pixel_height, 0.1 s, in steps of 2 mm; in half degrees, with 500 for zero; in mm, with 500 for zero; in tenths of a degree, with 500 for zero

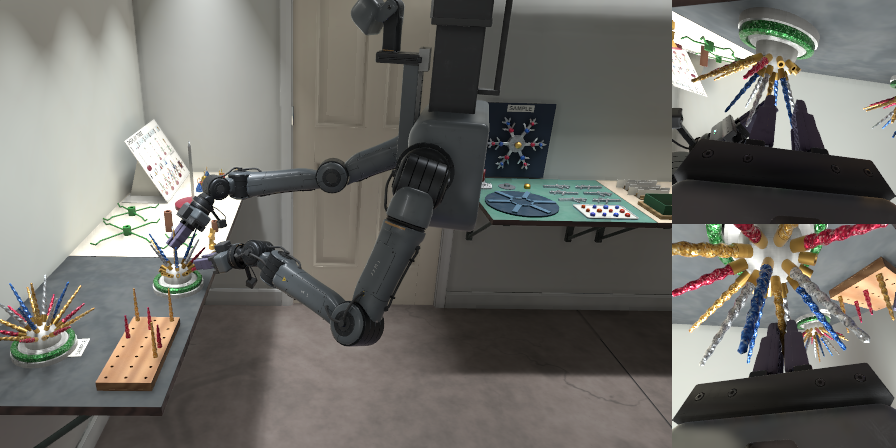R -456 690 1458, -55 70 -46, 65 1 -76, 9. L -354 708 1383, -82 36 44, -46 3 -89, 23. Base. Camera 1594, 1 39 92, 100 -3 0

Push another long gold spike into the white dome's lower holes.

R173244451499500499491 L190263450500511491500 B500500500
